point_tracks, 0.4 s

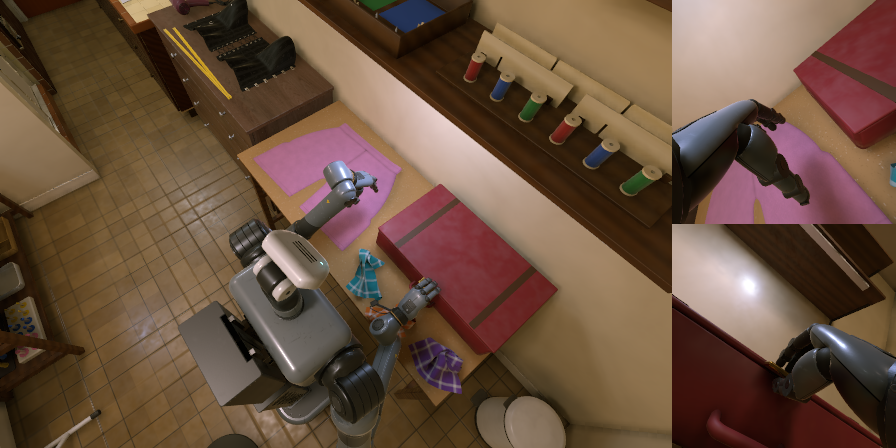R 318 214 1126, 72 -29 63, 33 -65 -68, 17, tips 17 30 123, 25 64 125, 6 64 124, -14 64 121. L 95 -102 1186, -1 47 88, -79 54 -30, 96, tips 17 13 122, 29 -106 123, 6 -107 125, -18 -107 121. Base. Camera 1218, 0 -47 -88
0: (406.7, 300.1, 1.051)
1: (424.1, 287.5, 1.139)
2: (429.7, 281.9, 1.113)
3: (0.017, 0.030, 0.123)
4: (0.025, 0.064, 0.125)
5: (0.006, 0.064, 0.124)
6: (-0.014, 0.064, 0.121)
10: (363.8, 175.1, 1.081)
11: (348.7, 203.3, 1.169)
12: (372.9, 186.8, 1.204)
13: (0.017, 0.013, 0.122)
14: (0.029, -0.106, 0.123)
15: (0.006, -0.107, 0.125)
16: (-0.018, -0.107, 0.121)
base: (0.000, 0.000, 0.000)

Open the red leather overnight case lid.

0: (407.3, 299.2, 1.042)
1: (424.8, 286.6, 1.130)
2: (430.5, 281.0, 1.104)
3: (0.017, 0.030, 0.124)
5: (0.006, 0.064, 0.125)
10: (363.8, 175.1, 1.081)
11: (348.6, 203.3, 1.169)
12: (372.9, 186.8, 1.204)
